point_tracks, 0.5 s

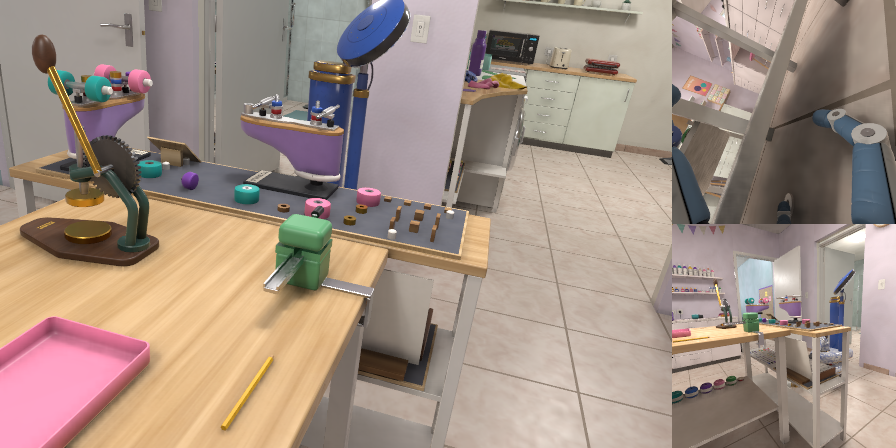R -490 495 1767, -86 22 -47, 4 93 36, 142, tips 0 -109 127, 39 22 146, -96 55 128. Base. Camera 1246, 10 -92 -39
0: (221.2, 361.0, 1.823)
1: (182.9, 352.5, 1.737)
2: (189.6, 393.2, 1.797)
3: (0.000, -0.109, 0.127)
4: (0.039, 0.022, 0.146)
5: (-0.096, 0.055, 0.128)
base: (0.000, 0.000, 0.000)

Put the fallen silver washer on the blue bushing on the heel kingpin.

0: (219.8, 362.7, 1.815)
1: (181.3, 354.3, 1.730)
2: (188.2, 395.1, 1.789)
3: (0.000, -0.109, 0.126)
4: (0.039, 0.023, 0.146)
